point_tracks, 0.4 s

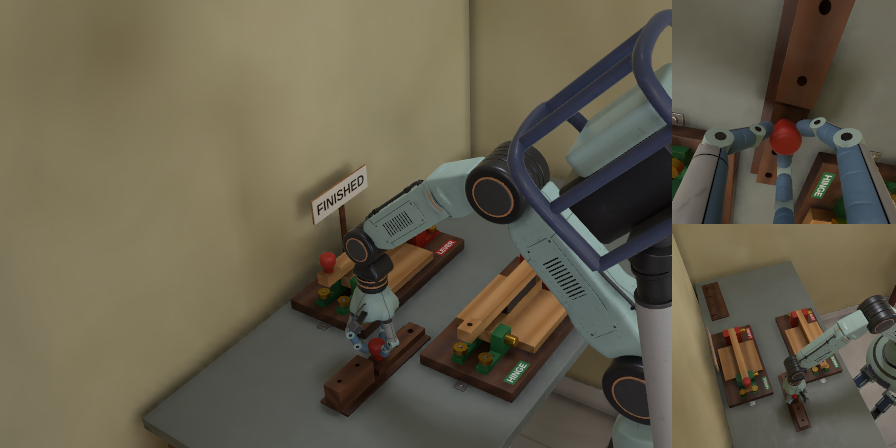R 84 244 1674, 9 85 52, -57 -39 73, 28, tips 0 -21 145, 20 12 146, -18 11 146. Base. Camera 1150, -9 -85 -52
0: (372.7, 296.5, 1.612)
1: (384.0, 350.5, 1.657)
2: (369.6, 338.7, 1.692)
3: (0.000, -0.021, 0.145)
4: (0.020, 0.012, 0.146)
5: (-0.018, 0.011, 0.146)
base: (0.000, 0.000, 0.000)

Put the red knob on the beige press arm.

0: (373.2, 283.2, 1.594)
1: (382.2, 336.3, 1.645)
2: (372.2, 328.3, 1.669)
3: (0.000, 0.007, 0.129)
4: (-0.015, -0.008, 0.119)
5: (0.017, -0.010, 0.118)
